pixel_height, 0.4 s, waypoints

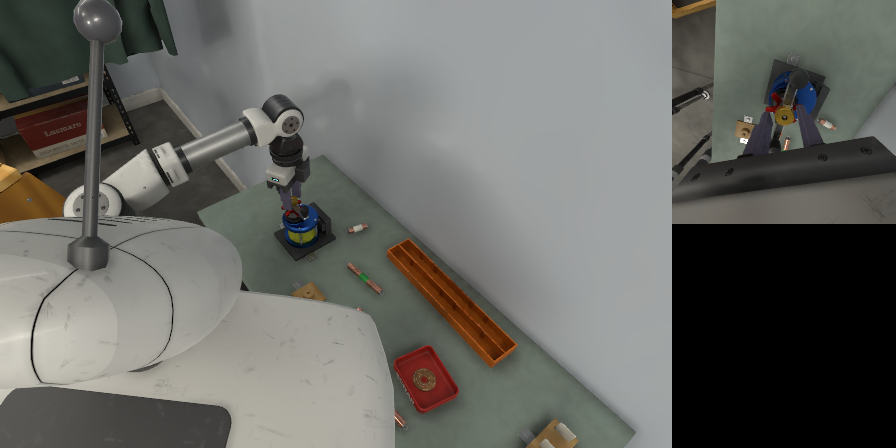R -110 670 687, -1 100 1, 40 0 92, 35. Camera 826, -1 74 67, 100 1 0

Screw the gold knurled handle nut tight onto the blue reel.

R291198156500447500465
